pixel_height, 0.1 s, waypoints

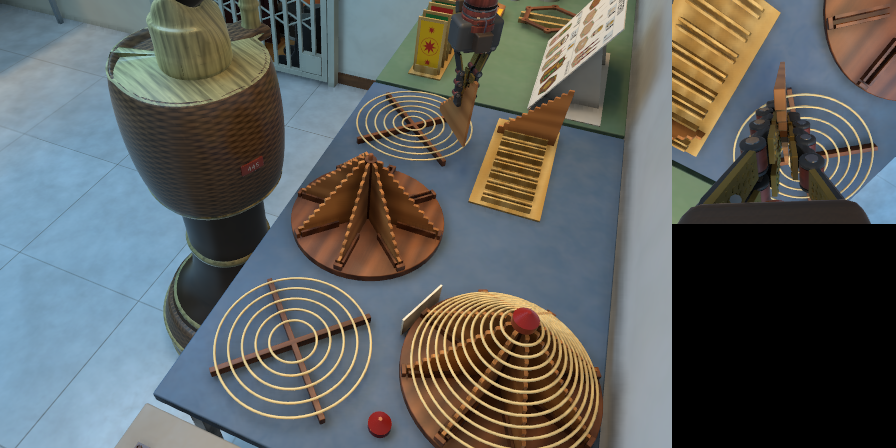R 273 623 955, 1 100 0, -98 1 -22, 5. Base. Camera 825, 0 73 68, 100 0 0

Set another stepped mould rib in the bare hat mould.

R427101203500537501495
